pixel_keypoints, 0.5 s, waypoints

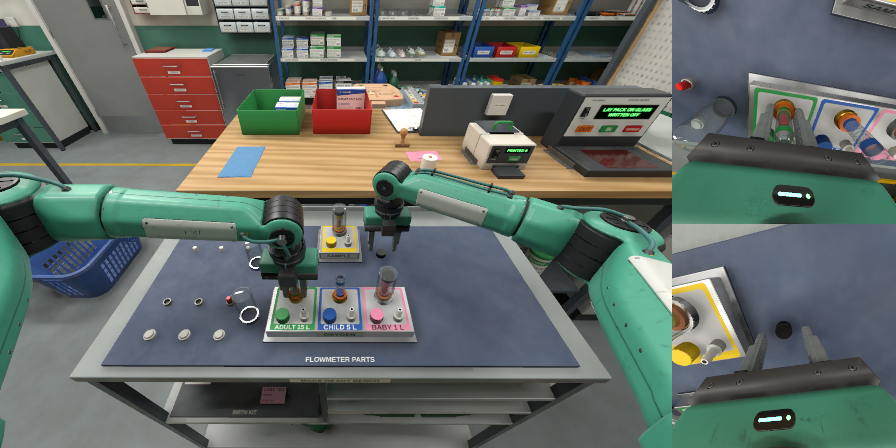R 127 60 728, 0 76 65, 100 1 -1, 52. L -92 151 596, 0 74 67, 100 1 -1, 30. Base. Head 0 41. Camera 570, 0 -75 -66

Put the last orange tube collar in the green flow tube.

R550480500 L452546500473599500444598500 B500500500
